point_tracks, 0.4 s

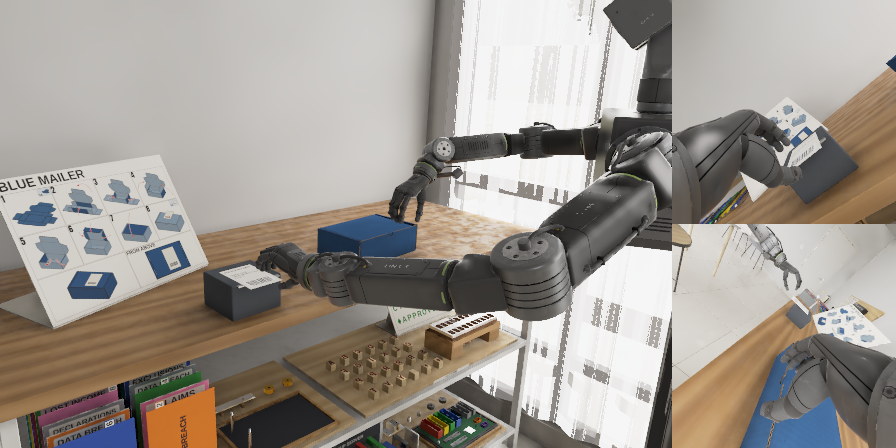R 189 -14 1436, -12 98 18, -73 4 -68, 57, tips 13 5 104, 18 74 105, 3 74 105, -10 75 102, -23 75 92. L -110 97 1051, -50 53 69, 46 83 -31, 30, tips 13 -18 105, 18 -61 105, 3 -61 105, -11 -61 102, -23 -63 92. Base. Camera 487, 2 -96 -27
0: (414.8, 171.5, 1.414)
1: (417.2, 217.0, 1.462)
2: (398.3, 217.9, 1.410)
3: (0.013, 0.005, 0.104)
4: (0.018, 0.074, 0.105)
5: (0.003, 0.074, 0.105)
6: (-0.010, 0.075, 0.102)
7: (-0.023, 0.075, 0.092)
10: (305.8, 242.7, 0.968)
11: (282.4, 285.7, 1.043)
12: (271.2, 263.1, 1.058)
13: (0.013, -0.018, 0.105)
14: (0.018, -0.061, 0.105)
15: (0.003, -0.061, 0.105)
16: (-0.011, -0.061, 0.102)
17: (-0.023, -0.063, 0.092)
base: (0.000, 0.000, 0.000)

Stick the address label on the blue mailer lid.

0: (414.8, 171.6, 1.414)
1: (417.2, 217.1, 1.462)
2: (398.3, 217.9, 1.410)
3: (0.013, 0.004, 0.104)
5: (0.003, 0.073, 0.105)
6: (-0.011, 0.075, 0.102)
7: (-0.023, 0.076, 0.092)
10: (292.0, 249.4, 1.002)
11: (270.2, 290.7, 1.077)
12: (259.4, 268.7, 1.092)
16: (-0.011, -0.062, 0.102)
base: (0.000, 0.000, 0.001)
